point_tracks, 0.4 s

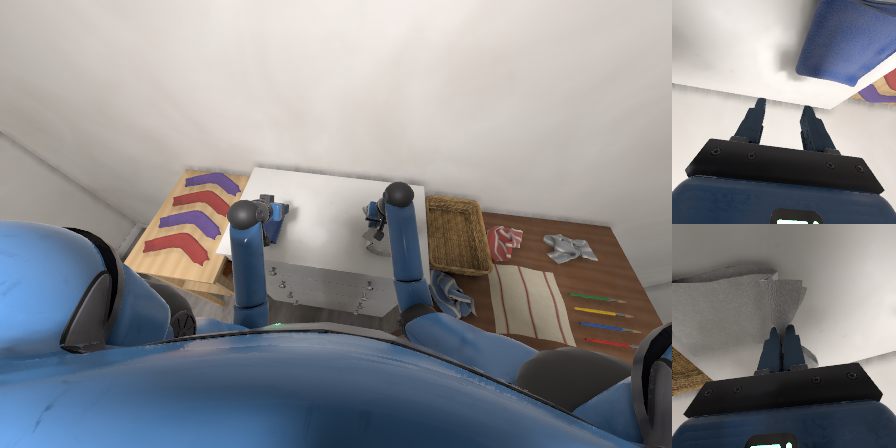R 133 -2 796, -14 32 94, -98 -18 -8, 8. L -197 -56 756, 9 -16 98, -99 -13 7, 50. Base. Head 9 59. Camera 1172, 0 -51 -86
0: (383.8, 209.7, 0.683)
1: (376.2, 223.1, 0.797)
2: (368.5, 221.6, 0.795)
10: (262.0, 210.1, 0.639)
11: (266.7, 205.2, 0.759)
12: (286.7, 207.8, 0.754)
base: (0.000, 0.000, 0.000)
head: (0.148, 1.037)

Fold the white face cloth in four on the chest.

0: (403.9, 213.8, 0.673)
1: (386.7, 223.3, 0.788)
2: (380.4, 221.8, 0.781)
